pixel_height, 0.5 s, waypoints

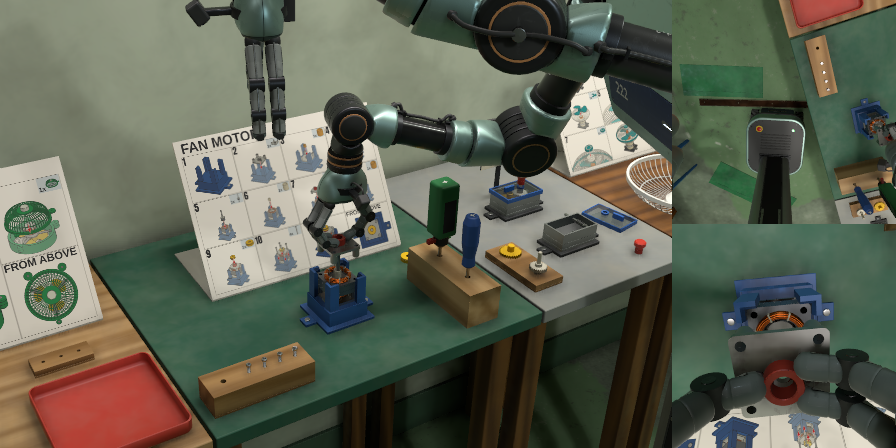R 14 815 1375, -5 100 0, -87 -5 -49, 15, tips 0 -18 129, 12 14 130, -12 14 131. L -86 419 1039, -1 100 0, -20 -1 98, 126, tips 0 75 145, 12 -74 147, -12 -74 147. Base. Camera 964, 1 49 87, 100 -1 0

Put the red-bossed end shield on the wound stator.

R337245144500500500485t500508497i500491494m500490494 L260102545 B500500500
